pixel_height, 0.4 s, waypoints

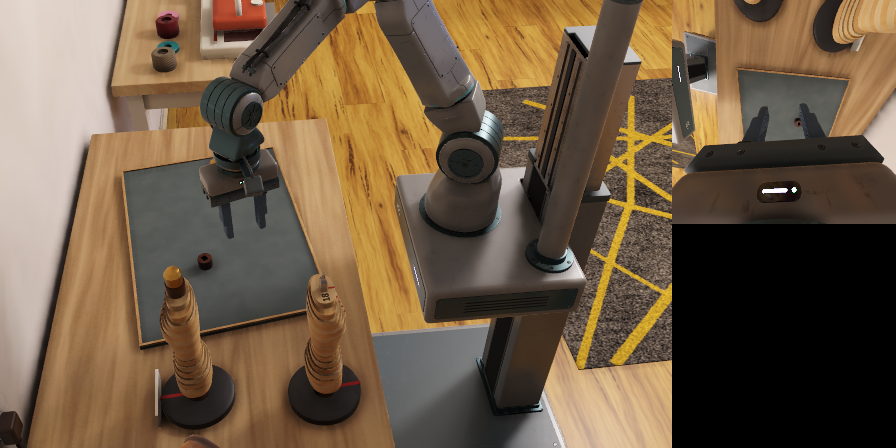R -143 787 861, 0 100 -1, -90 0 -45, 44. Base. Camera 1014, 0 67 74, 100 -1 0

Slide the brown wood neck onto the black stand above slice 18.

R207229122500473501501 B500500500
